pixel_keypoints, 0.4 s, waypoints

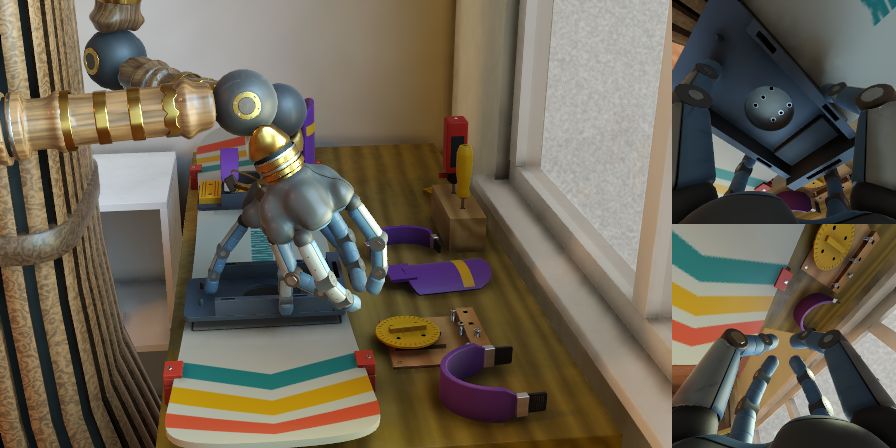R 23 85 1248, 48 83 27, 85 -38 -36, 31, tips 0 -25 179, 25 0 179, 0 25 179, -25 0 179. L -83 93 1517, 1 93 38, -9 -37 92, 133, tips 0 77 179, 116 0 177, 0 -75 179, -116 0 177. Base. Camera 743, -1 -92 -38

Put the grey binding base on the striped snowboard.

R472482500499606501535584499t500500500i501500500m500500500r499500500 L445489502447565498450622508t500467494i500500500m500546489r500500500 B500500500
